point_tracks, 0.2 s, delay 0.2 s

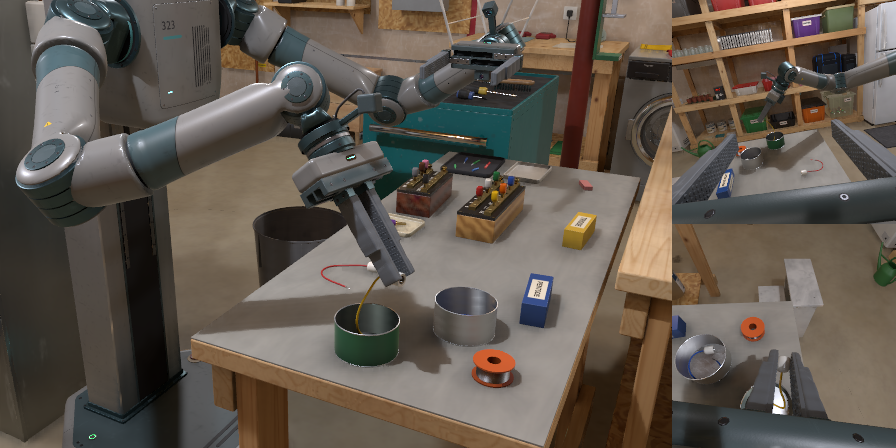R 76 59 864, 47 88 -10, -66 27 -70, 17. L 229 -278 1278, -51 42 -75, -86 -19 48, 128. Camera 514, 1 -93 -37
0: (350.1, 186.9, 0.877)
1: (403.7, 265.7, 0.877)
2: (386.3, 275.0, 0.851)
10: (480.8, 57.9, 1.368)
11: (421.6, 70.2, 1.313)
12: (497.0, 76.8, 1.243)

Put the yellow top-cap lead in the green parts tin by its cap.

0: (335.2, 232.8, 0.931)
1: (382.2, 309.0, 0.926)
2: (372.8, 314.5, 0.912)
10: (480.7, 57.9, 1.368)
11: (421.5, 70.2, 1.313)
12: (496.9, 76.7, 1.242)
